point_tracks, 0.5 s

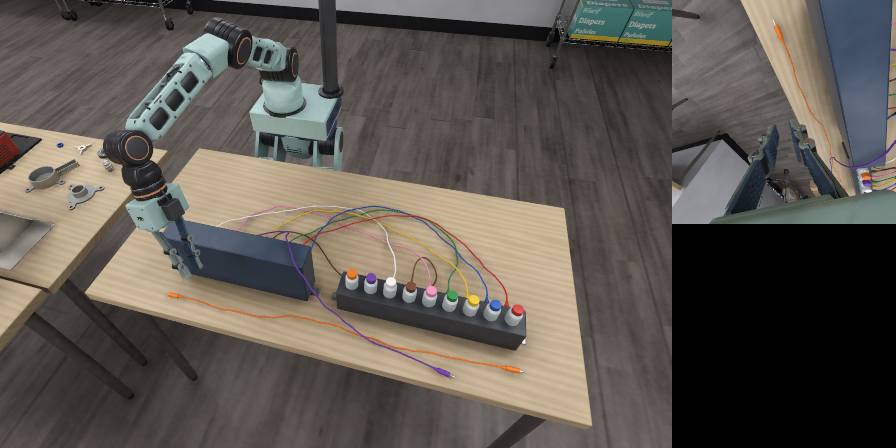R -328 92 883, 23 84 49, 43 -54 72, 22. Base. Camera 936, -3 -66 -75
0: (164.5, 218.7, 0.824)
1: (181.4, 270.0, 0.868)
2: (194.5, 258.5, 0.898)
base: (0.000, 0.000, 0.000)

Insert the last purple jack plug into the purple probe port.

0: (164.8, 218.8, 0.824)
1: (181.7, 270.1, 0.868)
2: (194.7, 258.6, 0.898)
base: (0.000, 0.027, 0.000)
